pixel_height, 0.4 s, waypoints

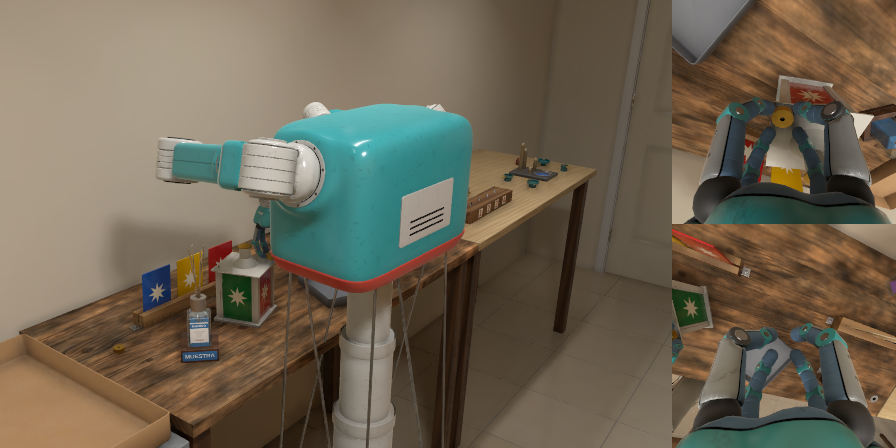R -91 561 1871, -26 95 18, 86 14 49, 24, tips 0 -19 123, 19 0 123, 0 19 123, -19 0 123. L -145 667 1661, 1 100 1, 61 0 -79, 32, tips 0 23 123, 23 0 124, 0 -23 123, -23 0 123. Base. Camera 829, 1 33 94, 100 -3 0

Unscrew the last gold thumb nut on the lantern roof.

R296187268500500500501i500500500m500500501r500500500 L270253156501608501490t500496500i494500500m500504500r506500500 B500500500
